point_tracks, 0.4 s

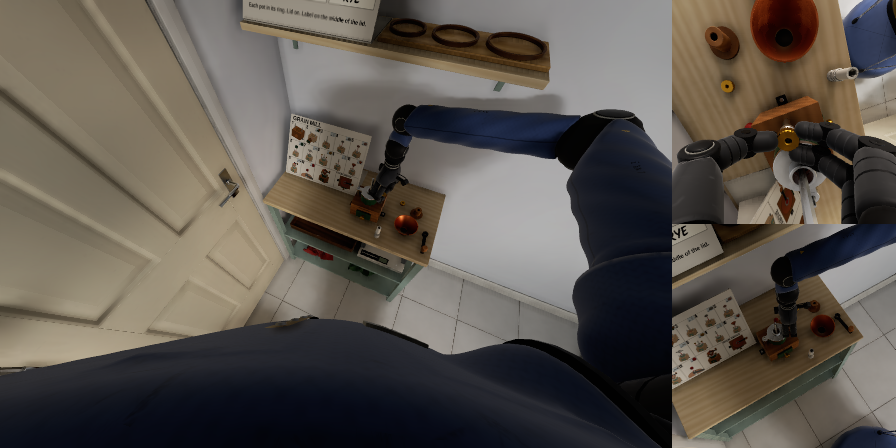R 210 -130 1002, -1 52 86, -75 57 -35, 14, tips 0 -18 158, 15 21 159, -15 17 159. Base. Camera 930, 0 -52 -86
0: (387.5, 175.1, 0.899)
1: (384.5, 191.9, 1.008)
2: (379.3, 195.9, 0.996)
3: (0.000, -0.018, 0.158)
4: (0.015, 0.021, 0.159)
5: (-0.015, 0.017, 0.159)
base: (0.000, 0.000, 0.000)

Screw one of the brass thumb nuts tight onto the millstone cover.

0: (387.8, 175.5, 0.899)
1: (384.1, 193.4, 1.004)
2: (380.2, 194.9, 1.000)
3: (0.000, -0.013, 0.155)
4: (0.015, 0.018, 0.157)
5: (-0.015, 0.014, 0.158)
